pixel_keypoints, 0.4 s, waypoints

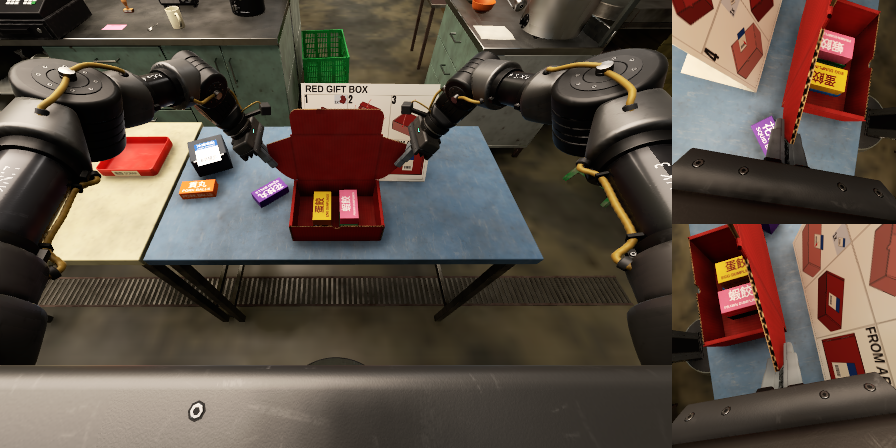R 182 -180 755, -47 49 74, 2 -83 56, 2. L -182 -178 755, 47 48 74, 2 83 -55, 2. Base. Head 0 56. Camera 683, 0 -56 -83

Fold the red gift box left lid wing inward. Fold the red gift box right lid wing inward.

R592375465560416487561411480 L407376465438417487437412480
